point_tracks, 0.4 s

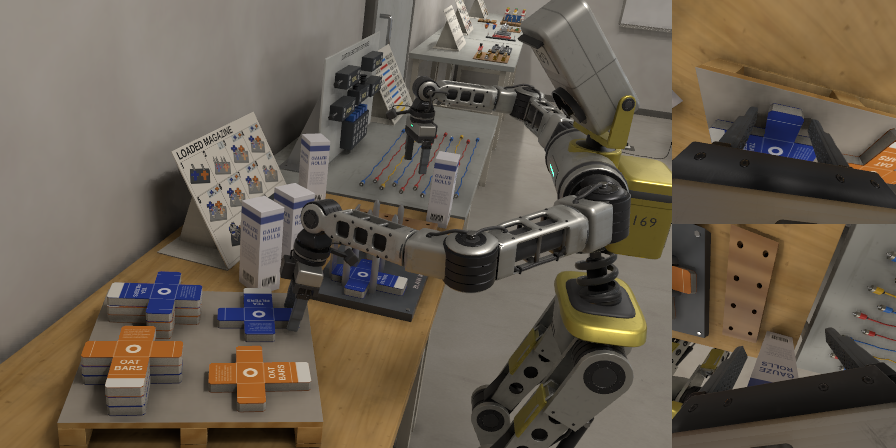R 223 -173 1929, -9 91 40, -23 -41 88, 110. L -85 172 1323, -29 89 36, 13 41 -90, 72. Base. Camera 771, 9 -91 -40
0: (420.2, 120.0, 1.881)
1: (422.3, 169.4, 1.872)
2: (406.8, 153.9, 1.986)
10: (307.8, 258.1, 1.280)
11: (292.8, 325.1, 1.282)
12: (289.2, 299.9, 1.365)
base: (0.000, 0.000, 0.000)

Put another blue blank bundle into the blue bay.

0: (420.3, 119.9, 1.881)
1: (422.4, 169.3, 1.872)
2: (406.9, 153.9, 1.986)
10: (307.7, 257.9, 1.280)
11: (291.8, 319.1, 1.300)
12: (289.8, 304.9, 1.347)
